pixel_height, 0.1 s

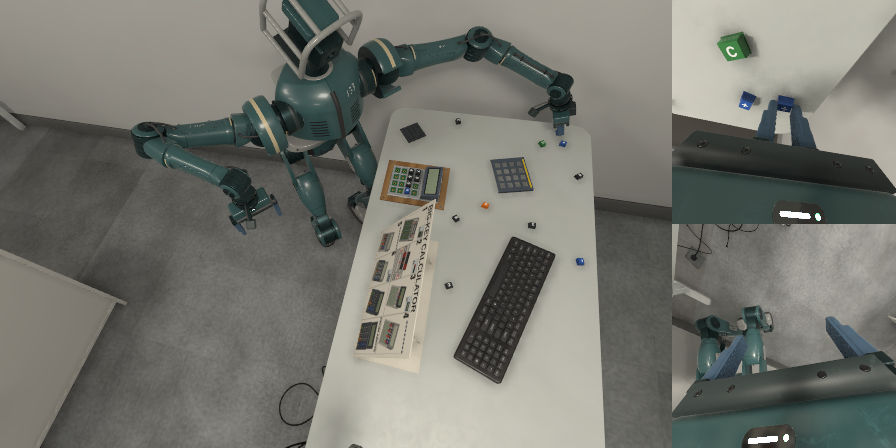R -345 948 515, 0 100 0, -87 0 -49, 110. L 693 1110 914, 36 93 -8, 20 0 98, 19. Base. Camera 1134, -11 88 46, 99 12 0

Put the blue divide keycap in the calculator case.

R260220186 L561125044500500500497 B500500500
